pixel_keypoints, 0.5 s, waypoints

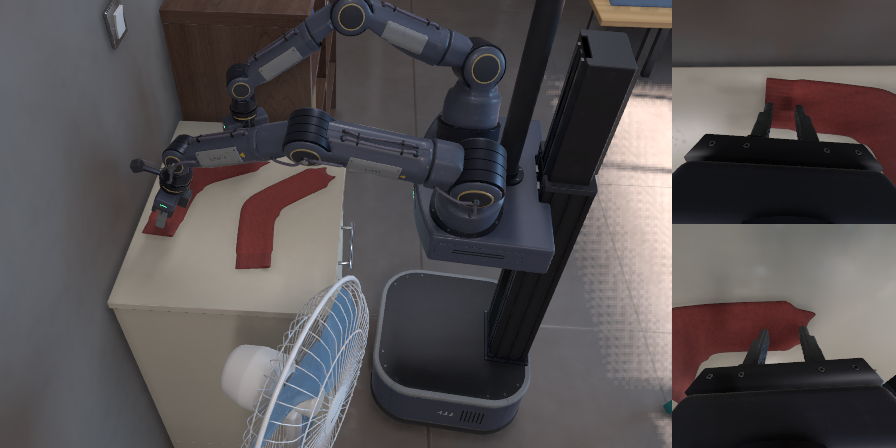R -233 -192 1647, -1 69 73, 90 -31 30, 43. L -416 -17 1477, -38 59 71, 16 -71 68, 31. Base. Camera 1323, 0 -69 -73

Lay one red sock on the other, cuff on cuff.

R408347507401405507423396507 L338450508332485508324507508 B500500500
